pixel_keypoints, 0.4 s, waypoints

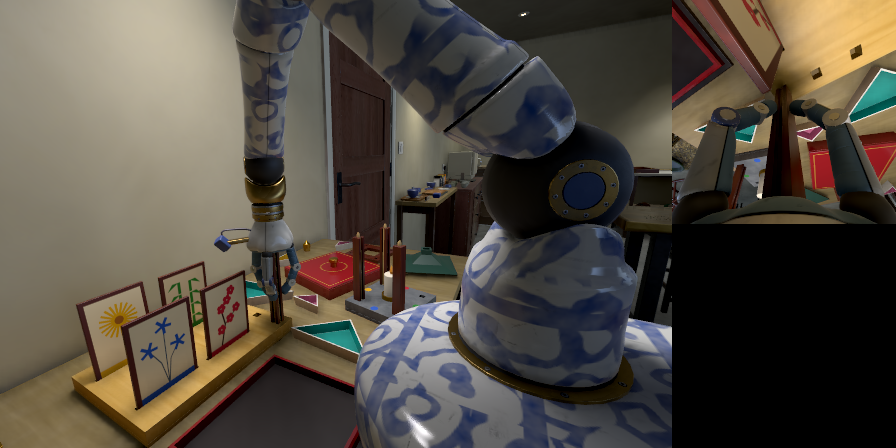R -126 134 612, 3 97 23, -1 -23 97, 20, tips 0 -18 147, 14 8 147, -17 10 147. Base. Camera 364, -3 -97 -23

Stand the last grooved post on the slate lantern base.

R433500495437589509439582482t500510496i489493494m513492494
